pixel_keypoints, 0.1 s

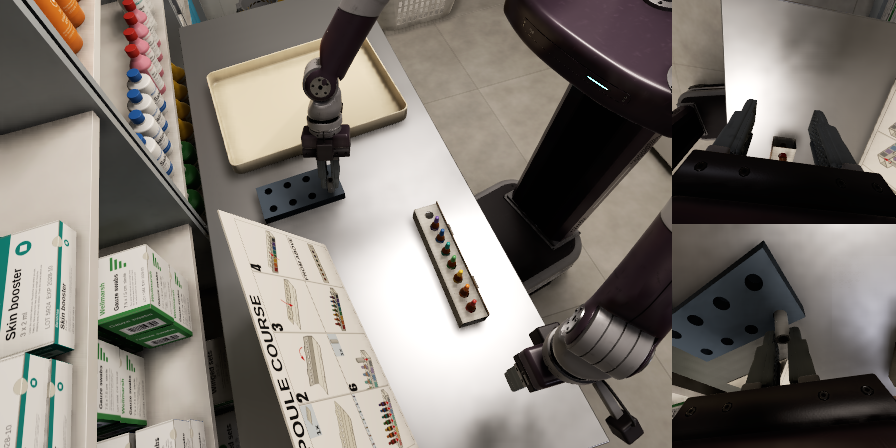R -13 -95 890, 6 75 65, 100 -1 -9, 15. L 302 226 615, 9 49 87, -96 26 -5, 62. Base. Camera 794, -9 -48 -87

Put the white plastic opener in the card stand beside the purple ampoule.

R489359499487433499500433500 L729697500 B500500500
